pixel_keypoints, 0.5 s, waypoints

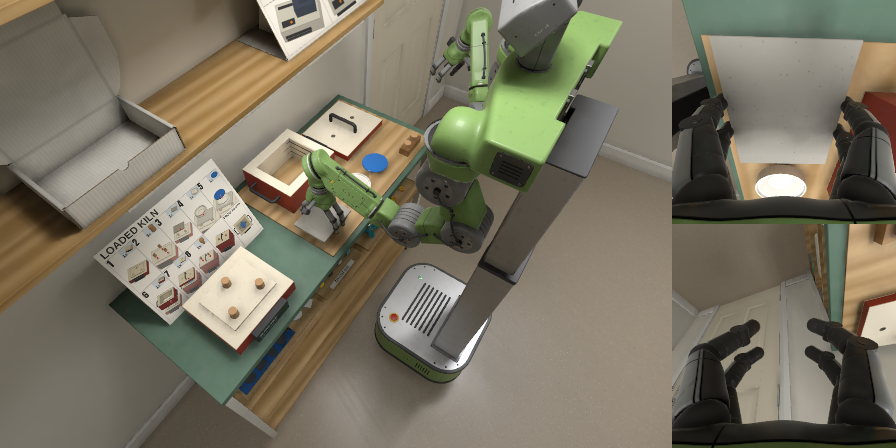R 411 -579 1487, -20 28 94, -81 50 -32, 51, tips 18 -34 147, 18 34 147, -18 34 147, -18 -34 147. L -44 -23 1306, 3 57 82, -82 -46 35, 120, tips 18 68 148, 18 -68 148, -18 -67 148, -18 68 148. Base. Camera 1116, -3 -57 -82

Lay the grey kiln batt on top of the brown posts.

R621241500613267501598280498t500500500i500500500m500500500r500500500 L452479415437514406477514438t500468503i500548502m500549501r500451501 B500500500
